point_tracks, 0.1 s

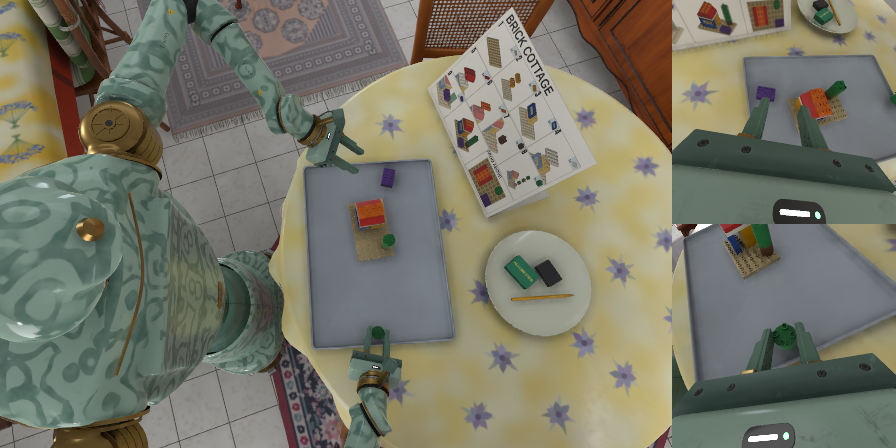R 101 265 954, 15 -60 79, 98 19 -5, 31. L 46 -152 949, 73 37 57, -27 93 -25, 40. Base. Camera 1039, 1 -25 -97
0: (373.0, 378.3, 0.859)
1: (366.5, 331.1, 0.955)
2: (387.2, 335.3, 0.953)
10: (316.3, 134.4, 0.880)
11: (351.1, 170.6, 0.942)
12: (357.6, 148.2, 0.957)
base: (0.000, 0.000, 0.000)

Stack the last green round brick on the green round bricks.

0: (375.3, 365.4, 0.830)
1: (371.7, 318.4, 0.926)
2: (388.8, 322.4, 0.924)
10: (316.2, 134.4, 0.881)
11: (351.0, 170.6, 0.942)
12: (357.5, 148.2, 0.957)
